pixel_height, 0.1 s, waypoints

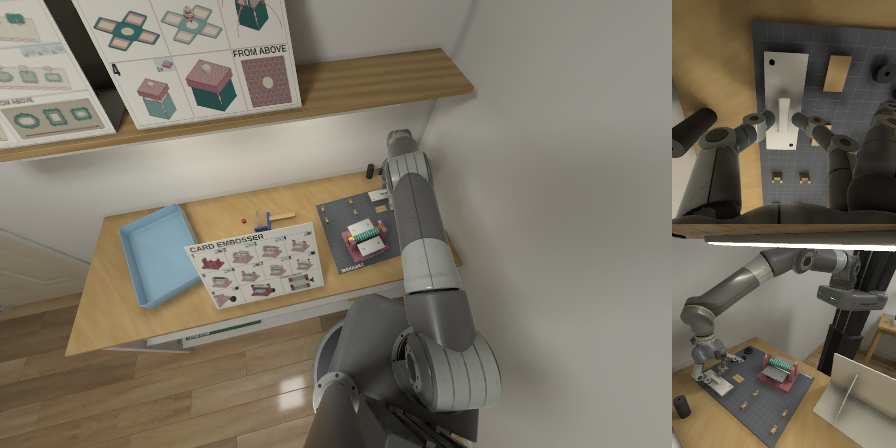R 244 918 712, 1 100 -2, 31 -2 -95, 21, tips 0 -24 175, 30 122 160, 0 21 177, -30 124 158. Base. Head 20 61. Camera 978, 0 87 49, 100 0 0

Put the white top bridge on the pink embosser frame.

R386189051500500500492t500504500i500502497m500497501r500501499 B500500500 E499500
